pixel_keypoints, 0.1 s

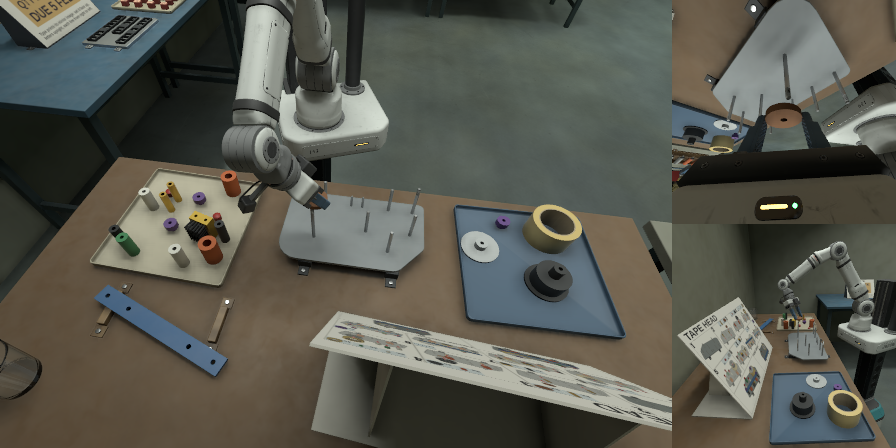R -44 -60 716, 38 25 89, -66 -60 45, 49. Base. Camera 721, 2 -61 -79

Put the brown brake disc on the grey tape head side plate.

R447429515484471518466449510 B500500500
